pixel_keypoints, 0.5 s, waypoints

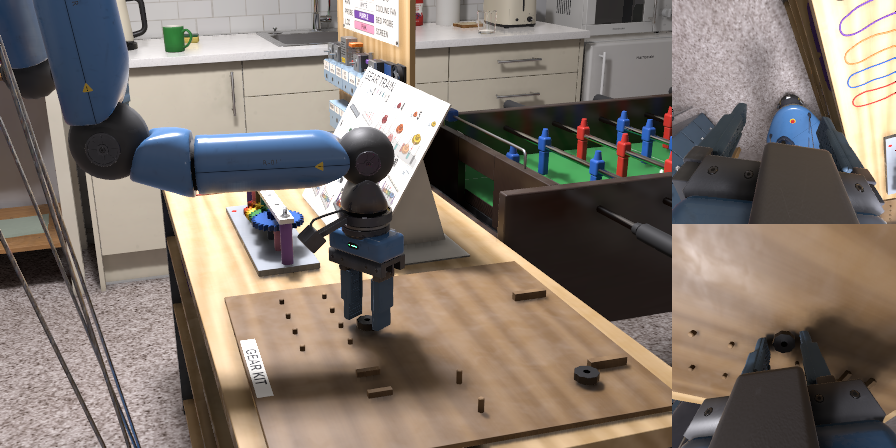R 43 123 1119, 3 94 34, 72 22 -66, 41. L -507 -250 1778, 3 94 34, 95 8 -31, 94. Base. Camera 524, -3 -94 -34

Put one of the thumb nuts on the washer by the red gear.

R529518503525636491536643514 B500500500
